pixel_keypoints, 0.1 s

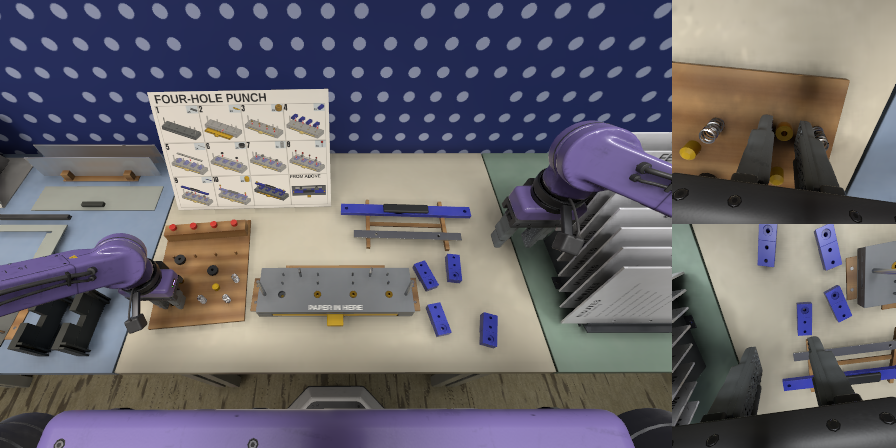R 323 25 577, 0 54 84, -100 1 -1, 46. L -367 174 711, 0 54 84, -100 0 0, 24. Base. Head 0 57. Camera 716, 0 -54 -84

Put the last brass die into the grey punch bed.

R712460500693519500657519500 L310583500333614500342614500 B500500500
